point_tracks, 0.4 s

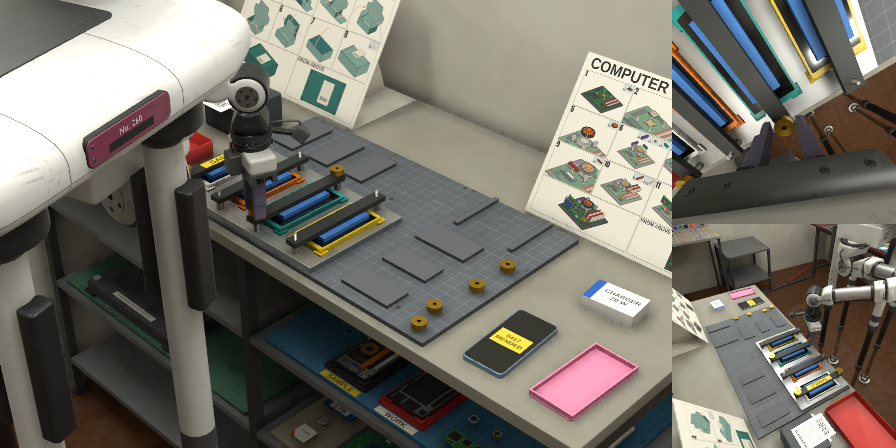R -138 -30 1914, 1 84 54, 40 49 -78, 32. Base. Camera 1929, -2 -84 -54
0: (250.7, 143.6, 1.850)
1: (249.1, 198.4, 1.935)
2: (259.6, 212.9, 1.894)
base: (0.000, 0.000, 0.000)

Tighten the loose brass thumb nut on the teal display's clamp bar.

0: (251.0, 143.8, 1.850)
1: (240.0, 204.0, 1.919)
2: (269.4, 207.1, 1.910)
